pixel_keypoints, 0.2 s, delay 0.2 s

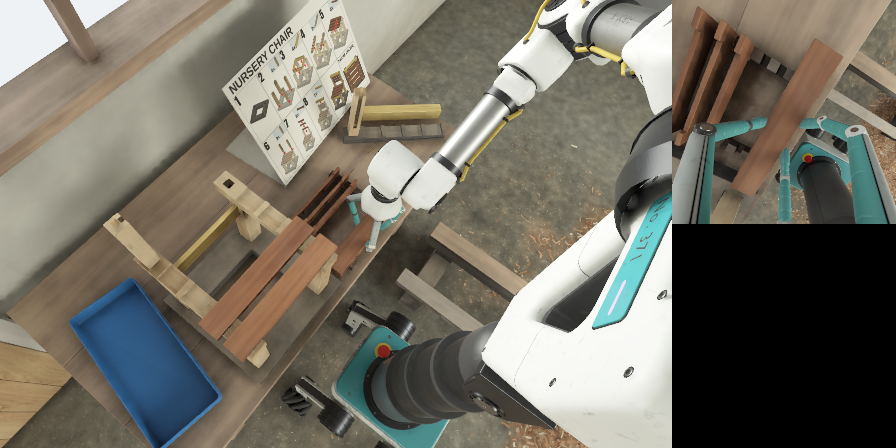R 80 16 1041, -8 40 91, 79 59 -19, 52, tips 0 -35 199, 26 17 199, -26 17 198. Base. Camera 966, 8 -40 -92

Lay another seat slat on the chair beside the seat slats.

R543451448524477453544499455t500512498i491494498m509494498 B500500500
